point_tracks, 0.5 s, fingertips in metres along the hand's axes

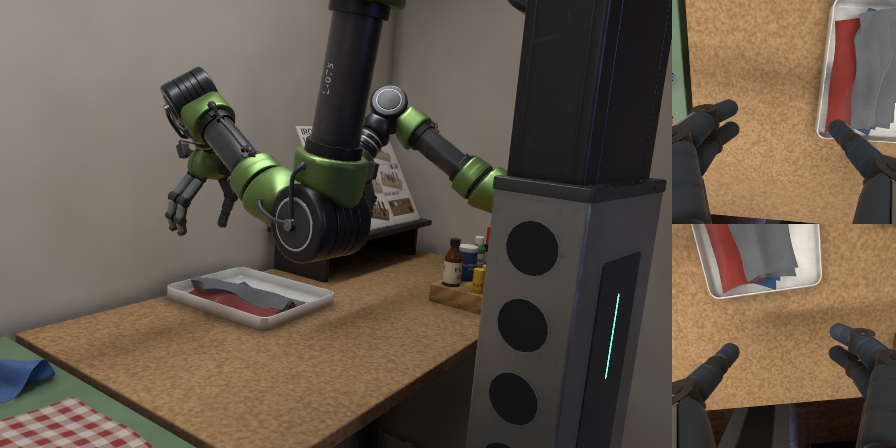R 17 -5 1170, -19 93 31, 61 -14 78, 86, tips 0 -52 146, 12 51 147, -12 51 147. L -244 -3 1072, -23 93 27, 60 -8 80, 85, tips 0 52 145, 12 -51 147, -12 -51 147. Base. Camera 1226, 6 -98 -19
0: (356.0, 162.3, 1.133)
1: (327.1, 224.4, 1.129)
2: (359.1, 217.3, 1.212)
3 thumb: (0.000, -0.052, 0.146)
4 index: (0.012, 0.051, 0.147)
5 middle: (-0.012, 0.051, 0.147)
10: (212.3, 157.3, 1.039)
11: (222.2, 218.8, 1.114)
12: (177.0, 223.6, 1.030)
13 thumb: (0.000, 0.052, 0.145)
14 index: (0.012, -0.051, 0.147)
15 middle: (-0.012, -0.051, 0.147)
base: (0.000, 0.000, 0.000)

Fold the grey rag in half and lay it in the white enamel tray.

0: (366.6, 158.1, 1.130)
1: (334.2, 220.2, 1.122)
2: (369.7, 212.7, 1.215)
3 thumb: (0.000, -0.059, 0.146)
4 index: (0.012, 0.059, 0.147)
5 middle: (-0.012, 0.058, 0.147)
10: (211.3, 153.2, 1.013)
11: (224.7, 215.5, 1.095)
12: (172.0, 221.6, 1.000)
13 thumb: (0.000, 0.059, 0.145)
14 index: (0.012, -0.058, 0.147)
15 middle: (-0.012, -0.059, 0.147)
